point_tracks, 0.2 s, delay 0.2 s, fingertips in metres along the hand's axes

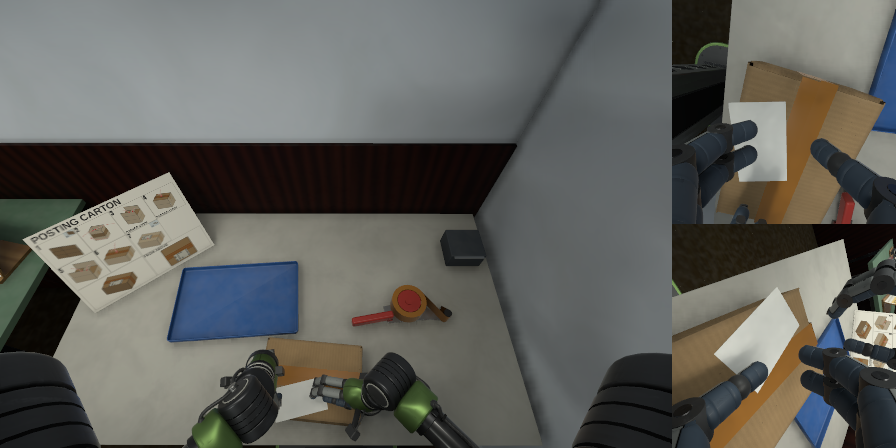R -32 398 746, -77 28 57, -59 -67 -45, 25, tips 0 -22 145, 12 21 147, -12 21 147. L -147 372 746, 2 57 82, -11 -81 57, 44, tips 0 31 145, 12 -30 146, -12 -29 147. Base. Head 0 55. Camera 1018, 0 -57 -82
0: (363.6, 394.5, 0.677)
1: (327.3, 397.3, 0.756)
2: (315.5, 389.0, 0.735)
3 thumb: (0.000, -0.022, 0.145)
4 index: (0.012, 0.021, 0.147)
5 middle: (-0.012, 0.021, 0.147)
10: (261.7, 372.1, 0.648)
11: (272.2, 367.2, 0.765)
12: (272.3, 397.0, 0.728)
13 thumb: (0.000, 0.031, 0.145)
14 index: (0.012, -0.030, 0.146)
15 middle: (-0.012, -0.029, 0.147)
base: (0.000, 0.000, 0.000)
head: (0.001, 0.960)

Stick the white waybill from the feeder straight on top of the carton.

0: (364.2, 395.3, 0.674)
1: (324.4, 398.5, 0.746)
2: (318.2, 380.6, 0.743)
10: (269.2, 373.2, 0.655)
11: (278.3, 369.4, 0.770)
12: (280.2, 398.9, 0.733)
13 thumb: (0.000, 0.031, 0.146)
14 index: (0.012, -0.030, 0.147)
15 middle: (-0.012, -0.030, 0.147)
head: (0.003, 0.960)
